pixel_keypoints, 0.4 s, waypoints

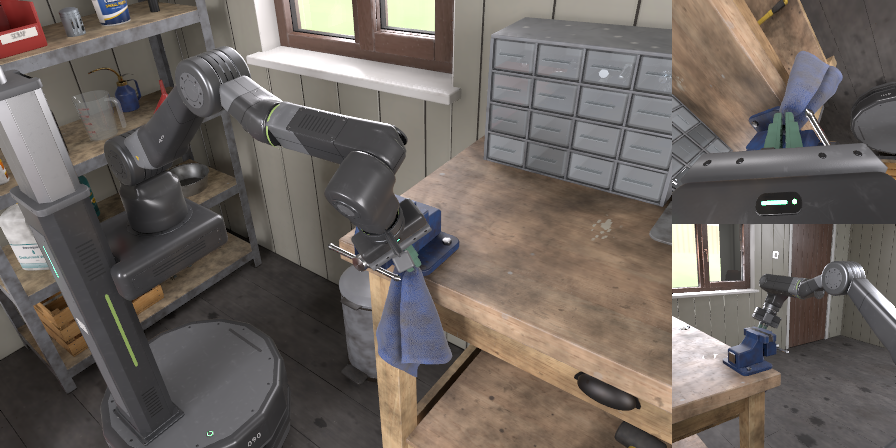R 126 63 906, 42 50 76, -81 58 8, 4. Camera 1506, -10 -83 -55

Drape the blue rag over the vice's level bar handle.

R522495494553544495544555495
